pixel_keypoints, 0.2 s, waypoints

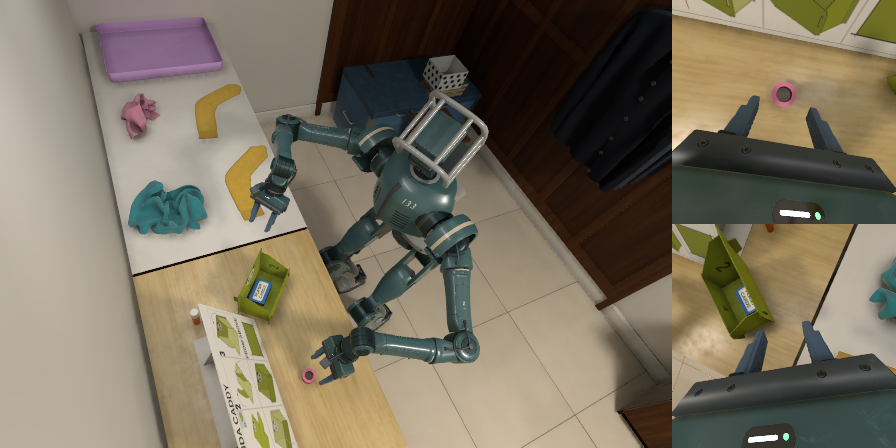R -243 -2 1303, -41 80 43, -84 -52 17, 50. L -49 430 1207, -57 57 59, -33 -82 47, 66. Base. Camera 1300, 18 -54 -82

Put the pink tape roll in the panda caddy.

R436451500 L499698518472700516481742517 B500500500
